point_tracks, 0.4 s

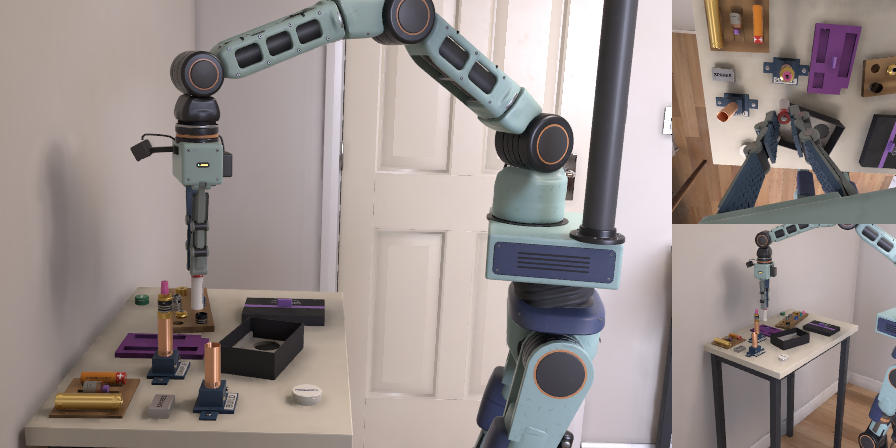R -213 54 1223, -4 98 21, -34 -21 92, 17. Base. Camera 498, 3 -98 -21
0: (196.0, 180.8, 1.198)
1: (198.2, 261.1, 1.206)
2: (193.8, 255.2, 1.240)
base: (0.000, 0.000, 0.000)

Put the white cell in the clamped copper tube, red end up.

0: (207.1, 182.0, 1.111)
1: (207.9, 267.2, 1.126)
2: (205.8, 263.7, 1.144)
